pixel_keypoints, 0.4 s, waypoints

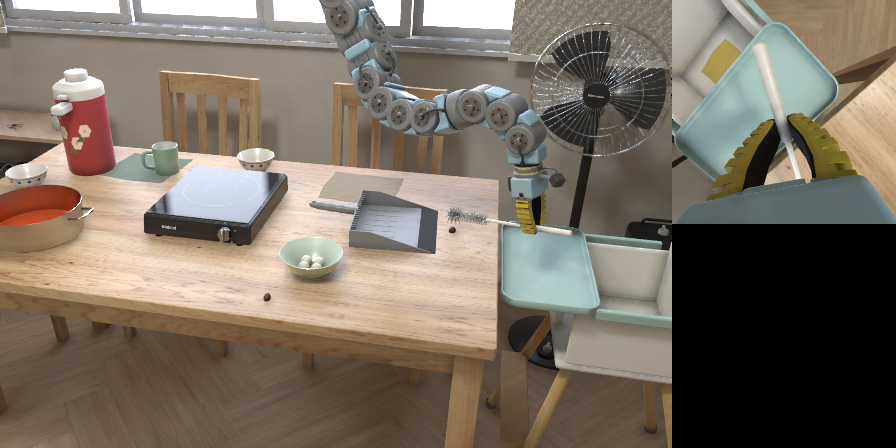R 462 12 1540, 17 94 31, -68 34 -65, 10. Base. Camera 819, 0 -89 -46

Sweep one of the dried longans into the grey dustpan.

R707401536717465537717472538 B500500500
